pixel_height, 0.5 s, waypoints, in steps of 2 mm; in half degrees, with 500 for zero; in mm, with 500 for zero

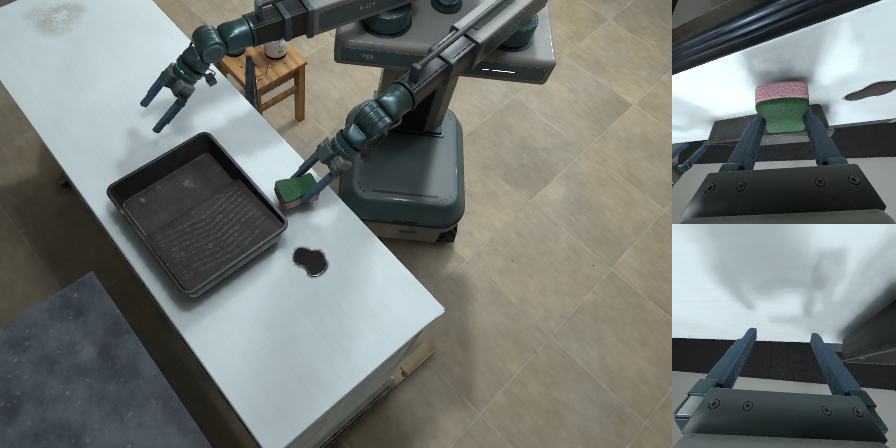R -399 1066 862, -65 67 -36, 48 0 -88, 80. L -23 1074 667, -65 70 -31, 43 0 -90, 51. Camera 1921, 5 88 47, 100 -6 0

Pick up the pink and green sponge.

R151114427500500500500 L322227422501501498498
